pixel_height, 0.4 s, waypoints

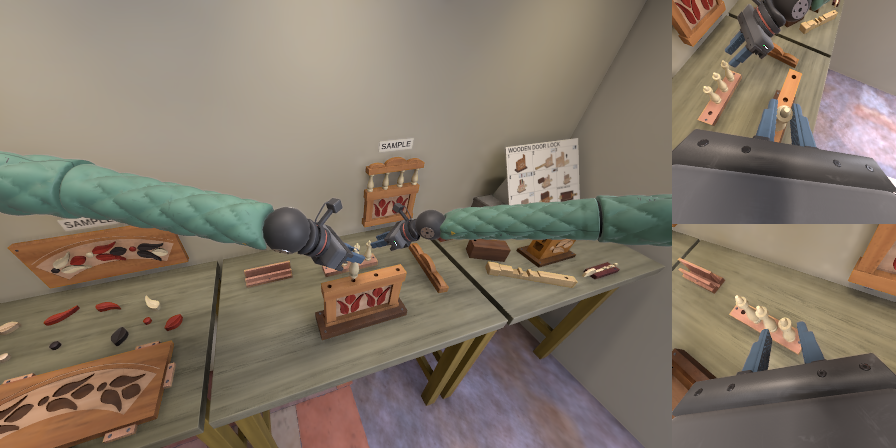R 146 562 666, -64 65 41, 54 0 84, 37. L 49 414 439, 68 64 35, 46 0 -89, 19. Camera 685, 0 59 81, 100 0 0

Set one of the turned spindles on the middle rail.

R376240124500499501500 L355255266499500500481
